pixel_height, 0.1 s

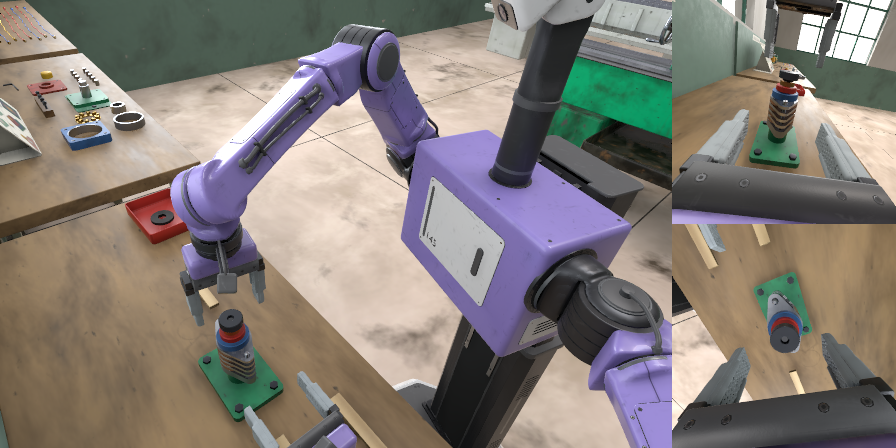R -147 521 453, 0 100 1, -87 0 -50, 87. L -59 599 337, -63 0 77, 77 0 63, 81. Base. Camera 718, 3 62 79, 100 -4 0

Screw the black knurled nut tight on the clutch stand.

R229265229500471500505 L278399119 B500500500
